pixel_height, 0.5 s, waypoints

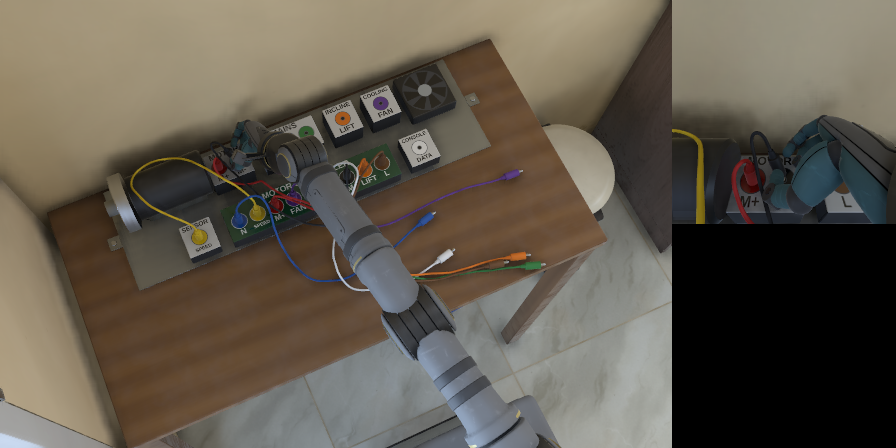R -195 1361 641, -63 77 -13, -4 14 99, 10, tips 14 23 91, 15 55 92, 5 36 62. Base. Camera 1424, -1 94 35, 100 1 0

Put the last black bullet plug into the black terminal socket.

R228153063515493491500t500500500i500501500m500500500
